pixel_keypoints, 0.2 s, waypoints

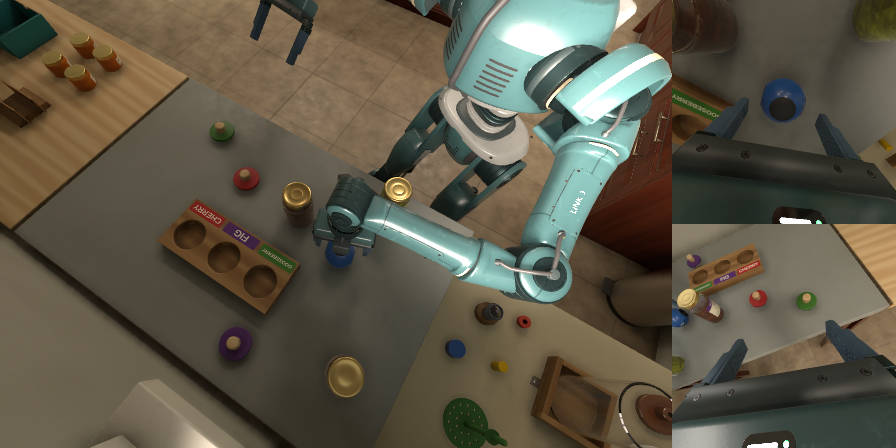R -146 -414 705, -50 75 43, -74 -63 24, 110. L 14 47 664, -4 39 92, 98 21 -5, 94. Base. Camera 1571, 4 -39 -92

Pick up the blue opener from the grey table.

L507509558528546549479530548
